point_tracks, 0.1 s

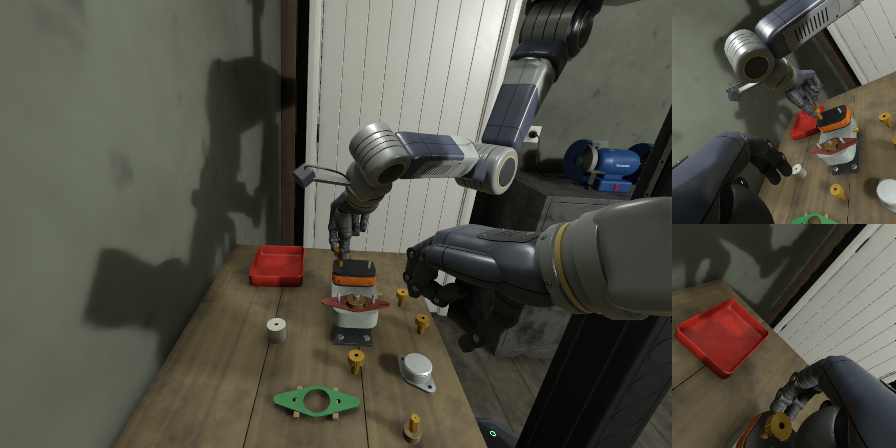R 9 49 635, -7 92 39, -19 -40 90, 20, tips 15 30 125, 24 64 126, 6 66 125, -10 41 66, -22 39 60. L 112 90 339, -23 76 61, 48 63 -60, 55, tips 15 -12 124, 24 -82 125, 6 -82 126, -10 -40 66, -21 -39 60. Base. Camera 430, 6 -92 -39
0: (344.8, 188.9, 0.588)
1: (341.9, 253.2, 0.617)
2: (337.7, 243.5, 0.653)
3: (0.015, 0.030, 0.125)
4: (0.024, 0.064, 0.126)
5: (0.006, 0.066, 0.125)
6: (-0.010, 0.041, 0.066)
7: (-0.022, 0.039, 0.060)
10: (507.0, 221.6, 0.266)
11: (470.1, 340.4, 0.317)
12: (420.4, 282.8, 0.362)
13: (0.015, -0.012, 0.124)
14: (0.024, -0.082, 0.125)
15: (0.006, -0.082, 0.126)
16: (-0.010, -0.040, 0.066)
17: (-0.021, -0.039, 0.060)
base: (0.000, 0.000, 0.000)

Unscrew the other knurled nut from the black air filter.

0: (344.9, 188.9, 0.588)
1: (342.3, 251.1, 0.625)
2: (337.8, 245.5, 0.645)
3: (0.016, 0.041, 0.121)
4: (0.023, 0.059, 0.124)
5: (0.006, 0.060, 0.123)
6: (-0.010, 0.041, 0.063)
7: (-0.021, 0.040, 0.057)
10: (507.7, 221.4, 0.266)
11: (470.8, 340.4, 0.317)
12: (420.8, 282.5, 0.362)
16: (-0.010, -0.041, 0.066)
